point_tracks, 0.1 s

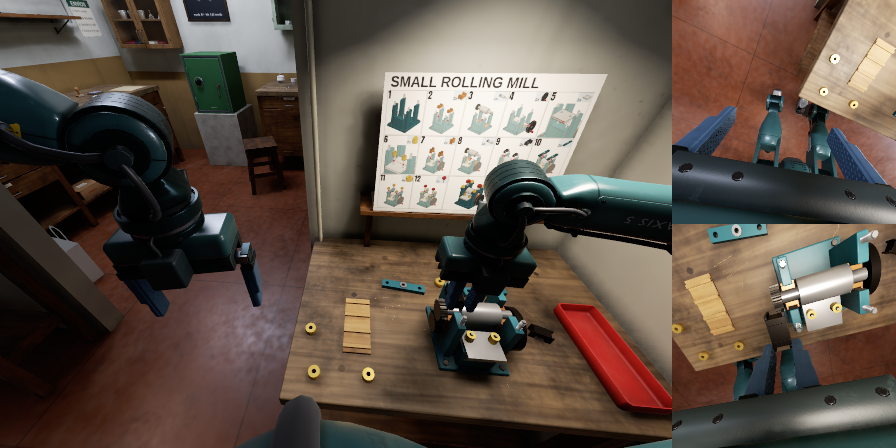R 206 129 415, -1 79 61, 99 8 -10, 20. L -165 99 326, 0 79 61, 99 -8 9, 110. Base. Camera 548, 0 -79 -61
0: (486.9, 248.0, 0.342)
1: (446.9, 299.7, 0.417)
2: (472.3, 302.5, 0.413)
10: (170.5, 226.7, 0.253)
11: (258.9, 293.8, 0.332)
12: (154.9, 304.3, 0.320)
base: (0.000, 0.000, 0.000)

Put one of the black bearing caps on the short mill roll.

0: (491.7, 249.5, 0.368)
1: (459.7, 298.4, 0.443)
2: (471.4, 299.2, 0.441)
10: (170.5, 226.8, 0.253)
11: (258.9, 293.9, 0.332)
12: (154.9, 304.4, 0.320)
